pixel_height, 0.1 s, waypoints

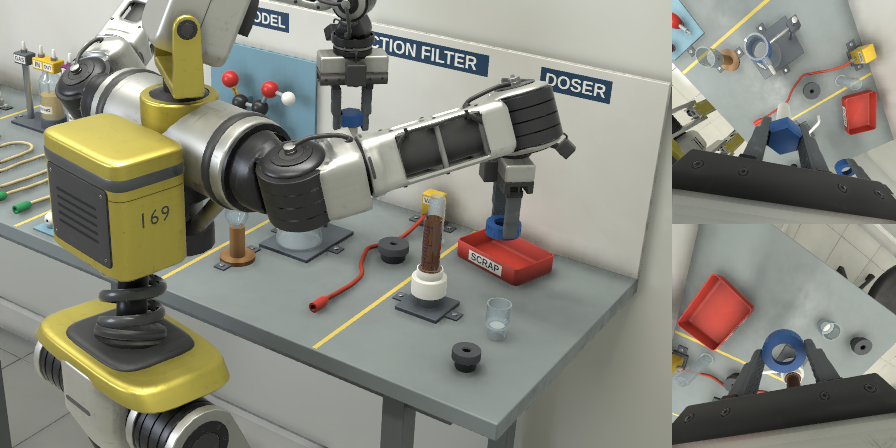R 289 728 1539, 0 100 0, 14 0 -99, 55. L 40 611 1664, 1 100 0, 99 -1 15, 36. Base. Camera 884, 1 43 90, 100 -3 0

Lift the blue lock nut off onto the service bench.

R500251100500519500488 L350122272500500500464 B499500500
